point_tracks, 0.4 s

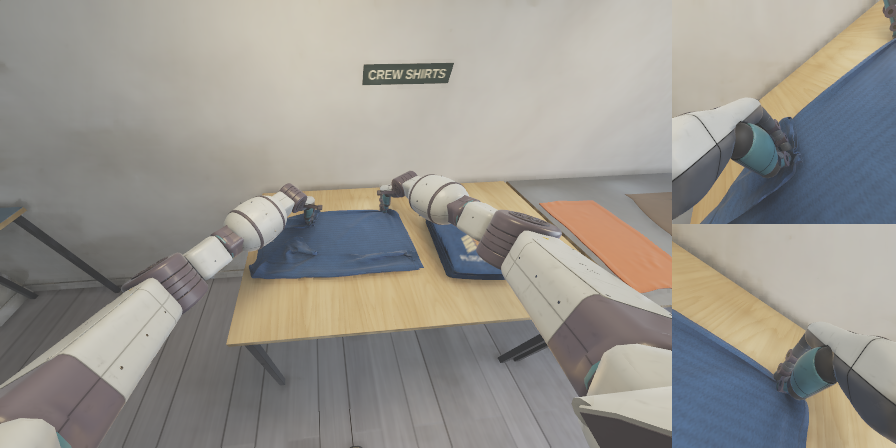R 236 -77 1100, -1 71 71, -8 -70 70, 0, tips 20 48 154, 32 61 154, 5 62 154. L -124 -18 1039, 0 70 71, -10 71 -70, 0, tips 21 -53 151, 29 -71 154, 6 -68 152. Base. Head -5 45. Camera 745, 0 -71 -71
0: (387.2, 187.2, 1.015)
1: (383.5, 208.6, 1.093)
2: (382.5, 205.9, 1.107)
3: (0.020, 0.048, 0.154)
4: (0.032, 0.061, 0.154)
5: (0.005, 0.062, 0.154)
10: (305.8, 199.0, 0.954)
11: (307.9, 220.7, 1.032)
12: (308.7, 217.7, 1.046)
13: (0.021, -0.053, 0.151)
14: (0.029, -0.071, 0.154)
15: (0.006, -0.068, 0.152)
base: (0.000, 0.000, 0.000)
head: (-0.089, 0.786)

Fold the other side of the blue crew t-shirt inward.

0: (387.2, 187.3, 1.017)
1: (383.5, 208.7, 1.094)
2: (382.5, 206.0, 1.109)
3: (0.024, 0.076, 0.143)
4: (0.028, 0.043, 0.147)
5: (0.006, 0.054, 0.150)
10: (305.4, 197.8, 0.947)
11: (307.5, 219.7, 1.026)
12: (308.2, 216.7, 1.040)
13: (0.025, -0.071, 0.143)
14: (0.029, -0.056, 0.148)
15: (0.007, -0.065, 0.151)
